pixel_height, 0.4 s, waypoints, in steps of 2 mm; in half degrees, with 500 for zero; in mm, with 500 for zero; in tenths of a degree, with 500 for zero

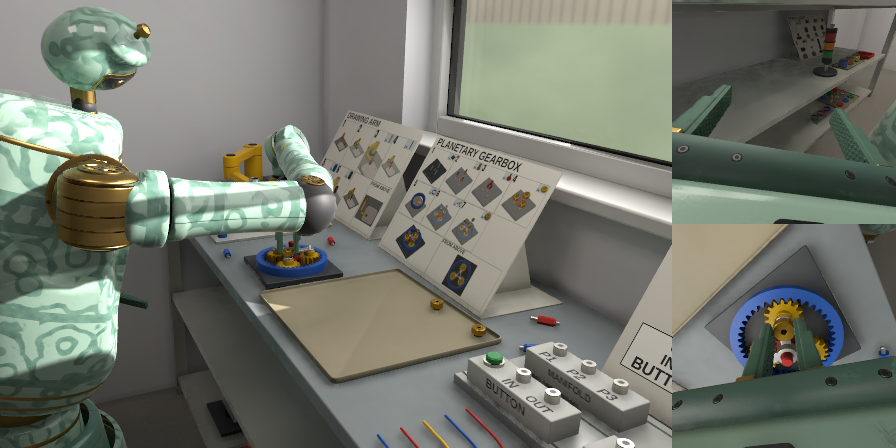R -94 448 1245, 0 100 0, -100 0 -1, 22. L -479 669 1342, 95 7 -32, -32 25 -91, 110. Base. Camera 1276, 0 30 95, 100 -1 0

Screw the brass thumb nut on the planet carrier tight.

R287245414500499500511 L127319304 B500500500
